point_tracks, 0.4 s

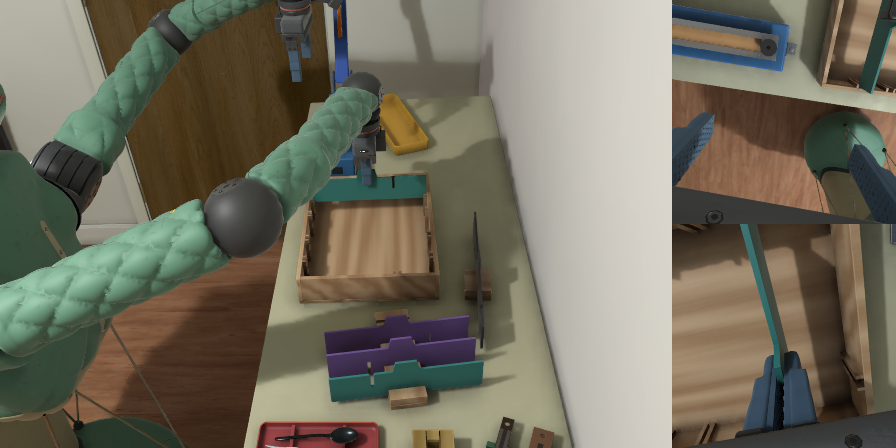R 68 -101 1528, 8 78 62, 4 -62 78, 3. L -76 -355 1534, 8 79 61, -14 62 -77, 110. Camera 977, -8 -79 -61
0: (363.1, 130.3, 1.454)
1: (365.9, 180.3, 1.518)
2: (366.0, 174.3, 1.537)
10: (294.8, 10.3, 1.460)
11: (295.6, 76.2, 1.483)
12: (305.8, 50.5, 1.584)

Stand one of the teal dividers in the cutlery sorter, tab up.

0: (363.2, 134.6, 1.460)
1: (366.1, 183.9, 1.526)
2: (366.2, 178.7, 1.542)
10: (294.8, 10.2, 1.460)
11: (295.6, 76.2, 1.483)
12: (305.8, 50.5, 1.584)
